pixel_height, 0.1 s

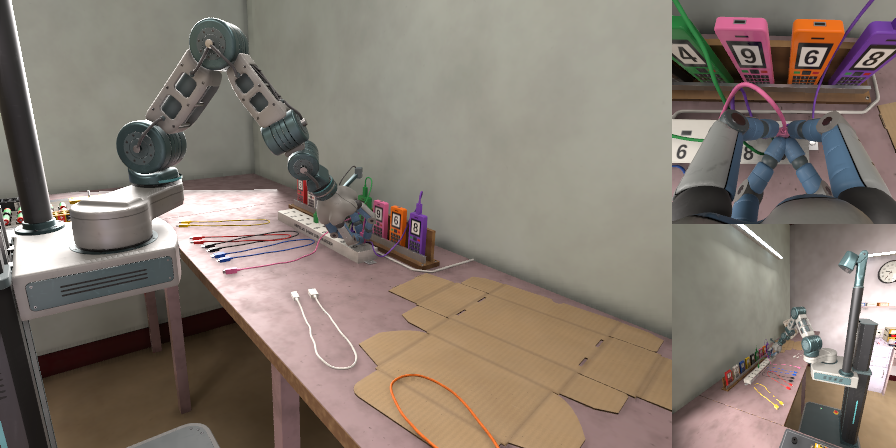R 62 361 1055, 51 80 33, -6 42 -91, 12, tips 0 -21 155, 18 0 155, 0 10 152, -7 0 151. Base. Camera 416, 0 30 95, 100 -1 0

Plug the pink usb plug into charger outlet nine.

R358239046499500500488t499527483i461496470m500468473r530500474 B500500500
